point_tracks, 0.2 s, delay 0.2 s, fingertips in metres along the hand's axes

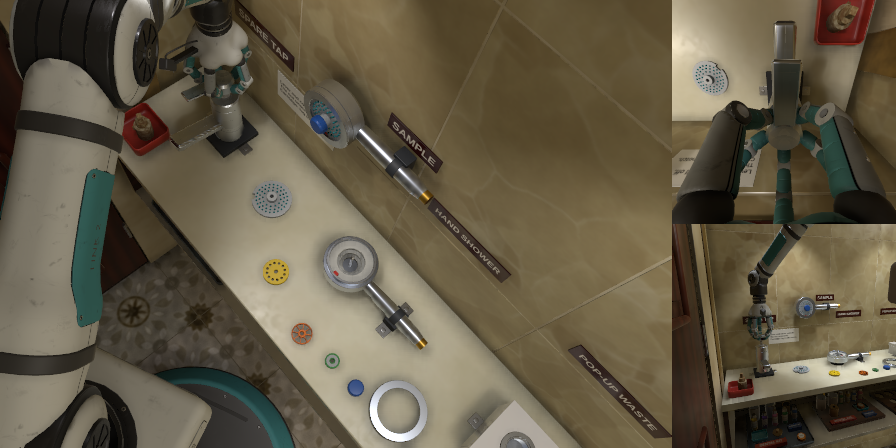R -214 -270 1064, -10 39 92, 22 -89 40, 38, tips 0 -26 146, 25 -8 146, 16 22 147, -16 22 147, -25 -9 146. Camera 1073, 10 -39 -92
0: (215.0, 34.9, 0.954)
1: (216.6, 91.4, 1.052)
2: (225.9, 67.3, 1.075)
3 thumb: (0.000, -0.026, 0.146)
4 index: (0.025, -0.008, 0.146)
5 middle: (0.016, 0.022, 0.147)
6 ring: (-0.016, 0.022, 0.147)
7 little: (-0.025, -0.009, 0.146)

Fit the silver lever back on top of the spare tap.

0: (215.6, 35.1, 0.958)
1: (218.7, 88.2, 1.060)
2: (224.9, 70.4, 1.077)
3 thumb: (0.000, -0.003, 0.133)
4 index: (-0.005, 0.000, 0.128)
5 middle: (-0.004, -0.005, 0.126)
6 ring: (0.004, -0.006, 0.126)
7 little: (0.004, 0.003, 0.127)
